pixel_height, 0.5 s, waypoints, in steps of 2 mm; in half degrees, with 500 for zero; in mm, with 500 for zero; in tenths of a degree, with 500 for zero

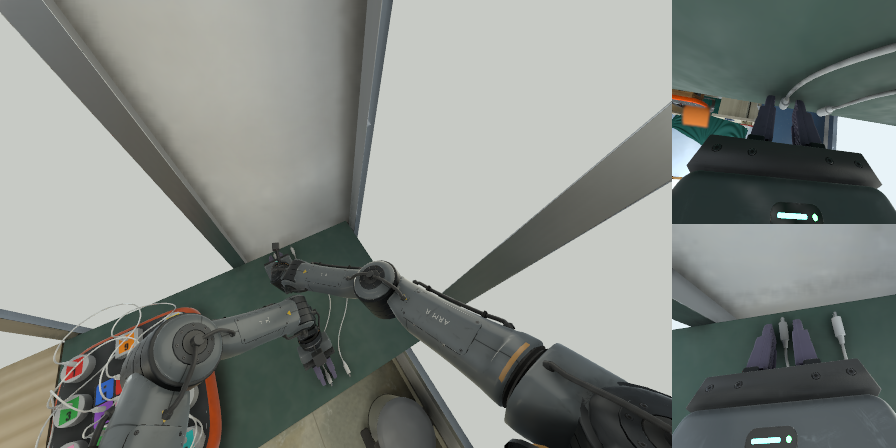R -242 822 410, -37 64 67, 88 0 48, 26. L -25 822 15, 35 69 -63, 87 0 49, 26. Base. Camera 1671, 0 82 57, 100 0 0

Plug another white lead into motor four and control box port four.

R275257424500499500474 L327374424501499500474 B500500500
